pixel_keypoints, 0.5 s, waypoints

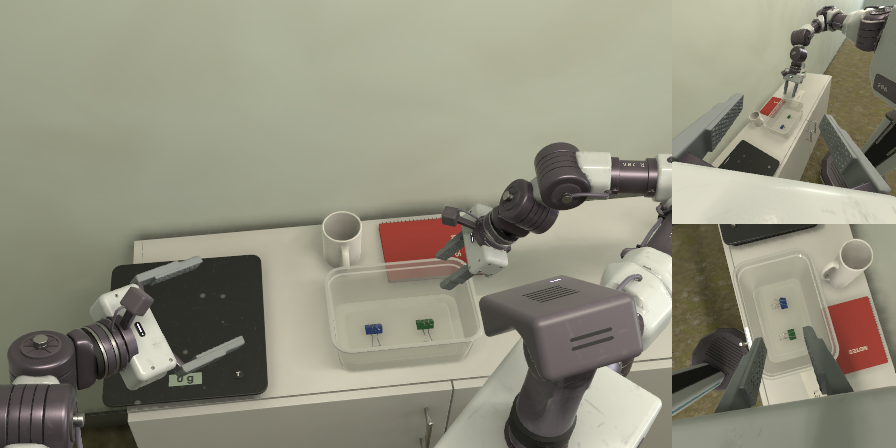R 187 83 1576, -51 49 71, -7 -85 53, 48. L -156 101 1129, 72 -27 64, 48 86 -18, 104. Camera 1485, -1 -64 -77

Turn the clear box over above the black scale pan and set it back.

R607621505582694510576642510 L292669500398684500353555500
